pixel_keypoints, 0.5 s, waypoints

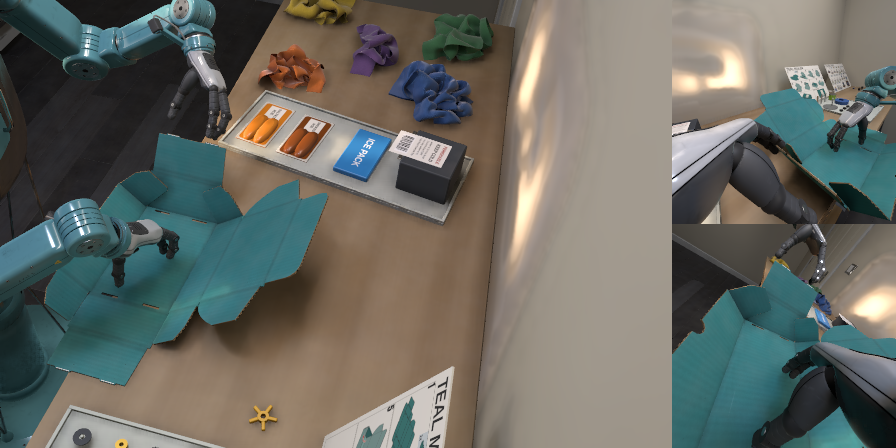R -345 73 1270, -13 66 74, 66 -50 56, 86, tips 15 -3 125, 21 97 126, 4 99 125. L -278 -196 1377, -38 91 16, -81 -41 43, 91, tips 15 6 124, 21 -100 125, 4 -100 125. Base. Camera 1883, 7 -69 -72

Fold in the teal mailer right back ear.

R275559428249632445312591438t500499500i500501500m500499500 L330297425294370448342407455t500503500i500496500m500496500
